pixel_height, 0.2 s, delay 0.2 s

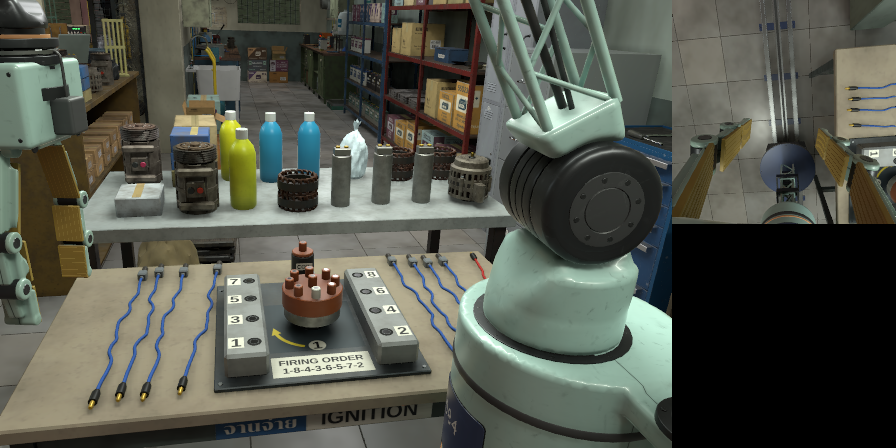R -314 290 562, 2 100 -2, 3 2 100, 104. Base. Camera 655, 1 35 94, 100 -3 0

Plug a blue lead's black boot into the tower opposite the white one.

R107262343501533496431 B500500500
